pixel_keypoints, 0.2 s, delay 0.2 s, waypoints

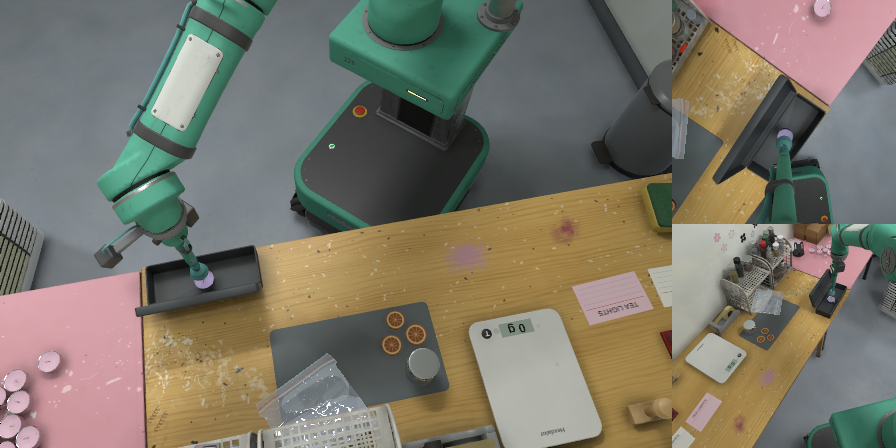R -244 86 949, 1 44 90, -83 -50 25, 40. Camera 951, -1 -44 -90

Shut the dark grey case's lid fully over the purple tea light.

R336547399370603411343574412
